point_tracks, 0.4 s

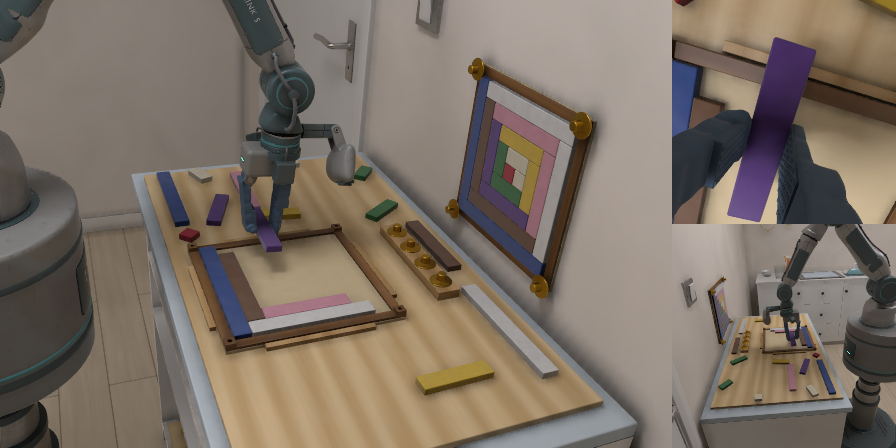R -113 2 1159, -15 87 46, 92 -5 38, 26. Base. Camera 1446, 6 -87 -49
0: (277.0, 160.3, 1.103)
1: (256.7, 224.9, 1.150)
2: (282.4, 223.5, 1.168)
base: (0.000, 0.000, 0.000)

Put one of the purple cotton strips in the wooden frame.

0: (277.1, 195.2, 1.032)
1: (254.4, 262.5, 1.077)
2: (278.9, 261.3, 1.093)
